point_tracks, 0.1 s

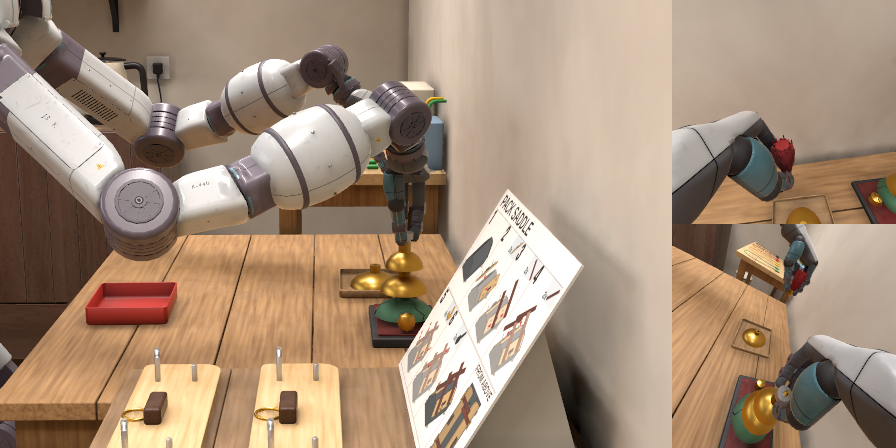R 121 14 1824, 1 98 21, 33 -20 92, 20, tips 22 36 153, 34 78 154, 9 76 155. L 114 -123 2106, 9 98 -19, -98 6 -20, 0, tips 22 -44 153, 24 -74 154, 9 -56 78. Base. Camera 590, 0 -98 -22
0: (404.1, 163.4, 1.799)
1: (400.6, 233.0, 1.805)
2: (406.7, 228.4, 1.842)
3: (0.022, 0.036, 0.153)
4: (0.034, 0.078, 0.154)
5: (0.009, 0.076, 0.155)
10: (384.7, 106.6, 2.129)
11: (385.9, 163.1, 2.104)
12: (395.5, 162.6, 2.109)
13: (0.022, -0.044, 0.153)
14: (0.024, -0.074, 0.154)
15: (0.009, -0.056, 0.078)
base: (0.000, 0.000, 0.000)

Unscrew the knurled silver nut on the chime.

0: (405.0, 164.1, 1.798)
1: (405.6, 232.8, 1.812)
2: (402.5, 229.6, 1.836)
3: (0.021, 0.051, 0.149)
4: (0.033, 0.072, 0.153)
5: (0.009, 0.069, 0.152)
10: (385.0, 106.7, 2.130)
11: (386.3, 163.1, 2.105)
12: (395.7, 162.6, 2.109)
13: (0.025, -0.064, 0.146)
14: (0.027, -0.054, 0.146)
